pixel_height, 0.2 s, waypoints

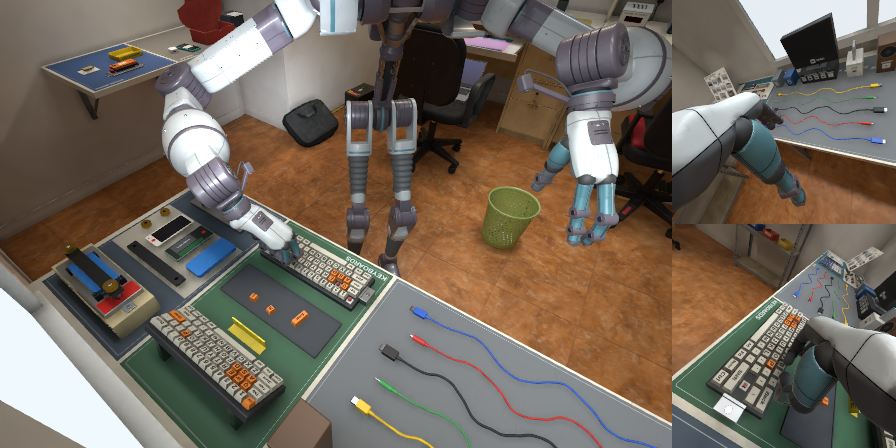R -146 677 580, 1 99 12, 87 6 -49, 4, tips 24 40 132, 27 77 134, 9 54 90. L 399 430 480, 0 100 0, -8 0 100, 119, tips 21 14 152, 30 -130 154, 6 -130 154. Base. Camera 722, -1 70 72, 100 1 0

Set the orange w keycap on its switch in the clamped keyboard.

R275268046500461499502t500499501i500501501m500501503 L557208290500500500500 B500500500
